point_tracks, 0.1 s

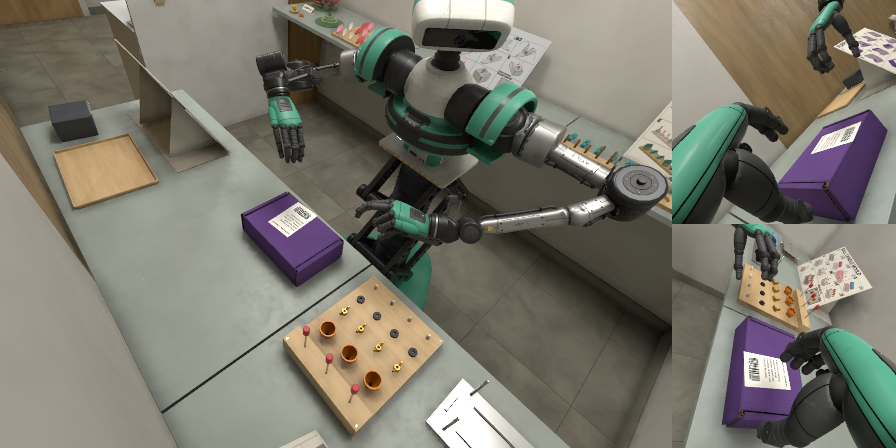R -117 -198 919, -5 79 62, 40 58 -71, 70, tips 15 4 124, 21 89 125, 4 89 125, -13 90 122, -27 88 110. L 88 1 841, -76 33 56, 62 63 47, 80, tips 15 1 125, 24 -94 125, 6 -94 125, -10 -40 66, -21 -39 60. Base. Camera 1574, 11 -68 -73
0: (290.1, 104.9, 0.846)
1: (286.6, 142.6, 0.951)
2: (297.0, 156.9, 0.888)
3: (0.015, 0.004, 0.124)
4: (0.021, 0.089, 0.125)
5: (0.004, 0.089, 0.125)
6: (-0.013, 0.090, 0.122)
7: (-0.027, 0.088, 0.110)
10: (414.1, 206.2, 0.774)
11: (381.9, 235.9, 0.865)
12: (358.8, 210.4, 0.817)
13: (0.015, 0.001, 0.125)
14: (0.024, -0.094, 0.125)
15: (0.006, -0.094, 0.125)
16: (-0.010, -0.040, 0.066)
17: (-0.021, -0.039, 0.060)
base: (0.000, 0.000, 0.000)

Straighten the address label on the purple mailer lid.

done
